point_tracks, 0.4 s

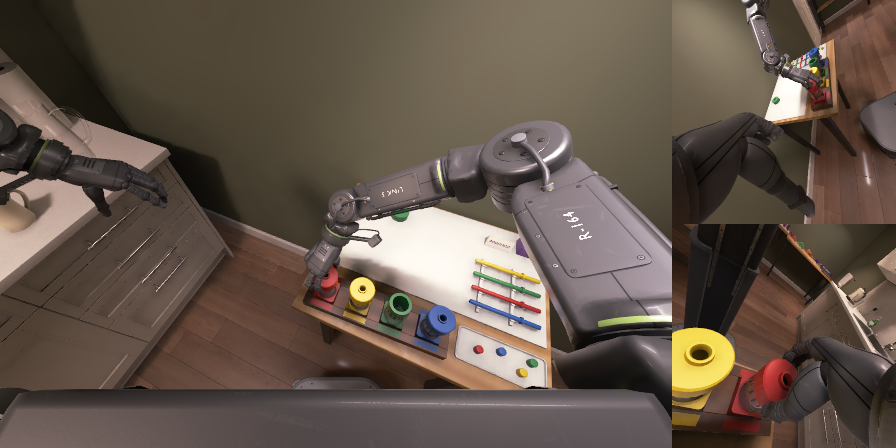R -24 129 628, 2 57 82, -67 62 -41, 52, tips 13 8 105, 20 72 105, 5 72 105, -8 34 53, -18 33 48. L -389 -32 498, -1 57 82, -97 21 -16, 81, tips 13 10 103, 18 -89 104, 3 -90 105, -11 -90 102, -24 -88 86. Base. Head 0 55. Camera 1559, 0 -57 -82
0: (322.2, 252.5, 0.529)
1: (334.9, 265.8, 0.643)
2: (314.7, 286.3, 0.614)
3: (0.013, 0.008, 0.105)
4: (0.020, 0.072, 0.105)
5: (0.005, 0.072, 0.105)
6: (-0.008, 0.034, 0.053)
7: (-0.018, 0.033, 0.048)
10: (84.4, 157.9, 0.399)
11: (104.7, 211.5, 0.490)
12: (161.3, 201.1, 0.506)
13: (0.013, 0.010, 0.103)
14: (0.018, -0.089, 0.104)
15: (0.003, -0.090, 0.105)
16: (-0.011, -0.090, 0.102)
17: (-0.024, -0.088, 0.086)
base: (0.000, 0.000, 0.000)
head: (0.000, 0.960)

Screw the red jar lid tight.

0: (323.1, 252.5, 0.531)
1: (336.8, 275.1, 0.631)
2: (313.5, 277.3, 0.627)
3: (0.017, 0.051, 0.090)
4: (0.018, 0.048, 0.101)
5: (0.004, 0.048, 0.098)
6: (-0.008, 0.034, 0.050)
7: (-0.017, 0.033, 0.045)
10: (84.6, 158.0, 0.399)
11: (104.7, 211.6, 0.490)
12: (161.5, 201.2, 0.506)
